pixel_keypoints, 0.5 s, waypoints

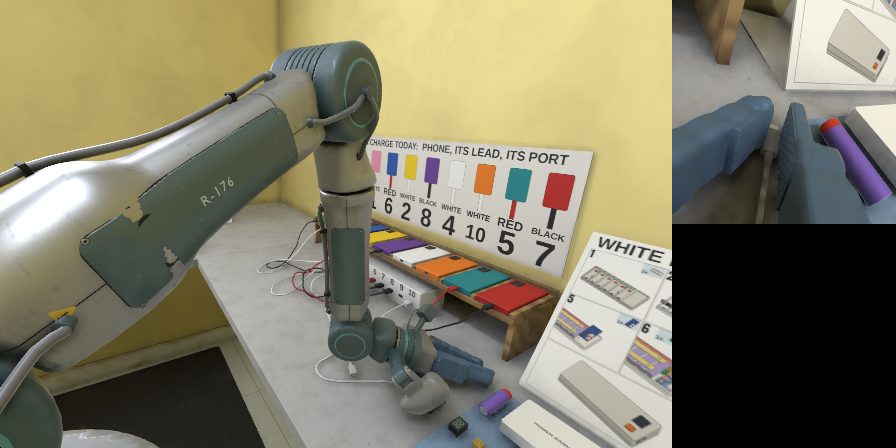R 258 266 577, 94 34 7, 1 17 -99, 10. Base. Camera 426, 4 -96 -28

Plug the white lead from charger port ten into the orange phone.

R582681490642708487649720495 B500500500
